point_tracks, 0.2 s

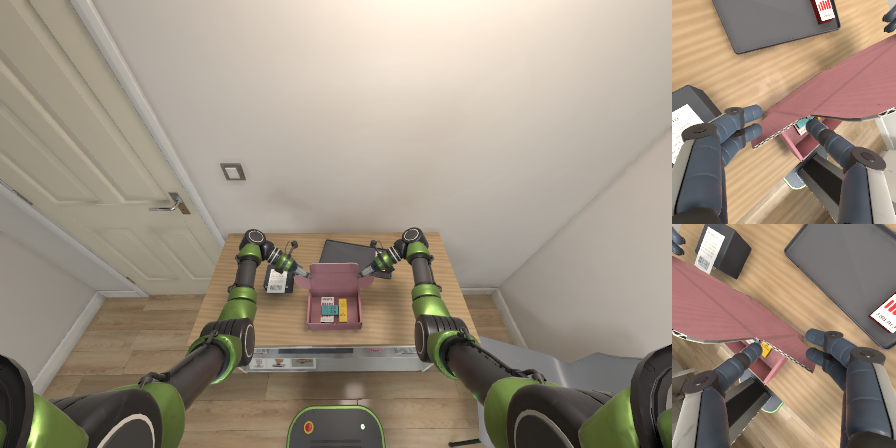R 116 190 938, -48 50 72, 71 -26 65, 48, tips 0 -33 145, 12 32 147, -12 32 146. L -128 192 936, 47 49 73, 73 25 -63, 48, tips 0 33 145, 12 -32 146, -12 -32 146. Base. Camera 1032, 0 -67 -75
0: (383.5, 259.6, 0.851)
1: (358.9, 275.0, 0.916)
2: (369.8, 268.1, 0.960)
3: (0.000, -0.033, 0.145)
4: (0.012, 0.032, 0.147)
5: (-0.012, 0.032, 0.146)
10: (282.9, 260.7, 0.847)
11: (307.9, 275.4, 0.914)
12: (296.8, 268.9, 0.957)
13: (0.000, 0.033, 0.145)
14: (0.012, -0.032, 0.146)
15: (-0.012, -0.032, 0.146)
base: (0.000, 0.000, 0.000)

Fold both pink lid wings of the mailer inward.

0: (382.3, 263.1, 0.852)
1: (357.6, 275.5, 0.925)
2: (370.0, 270.3, 0.964)
5: (-0.012, 0.032, 0.147)
10: (284.2, 264.3, 0.848)
11: (309.2, 276.1, 0.923)
12: (296.5, 271.2, 0.960)
